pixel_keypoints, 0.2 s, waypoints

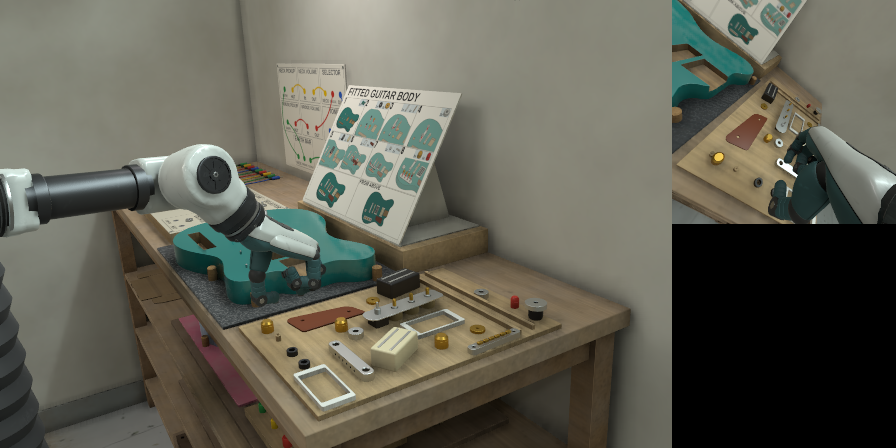R -62 106 826, 7 95 30, 89 -20 42, 14, tips 17 25 106, 18 65 107, 6 43 74, -10 40 66, -21 39 59. Base. Camera 1272, -7 -95 -30

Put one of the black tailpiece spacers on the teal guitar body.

R446517509448641513461636505t501515495i502487494m500500498r500501498l500500498 B500500500
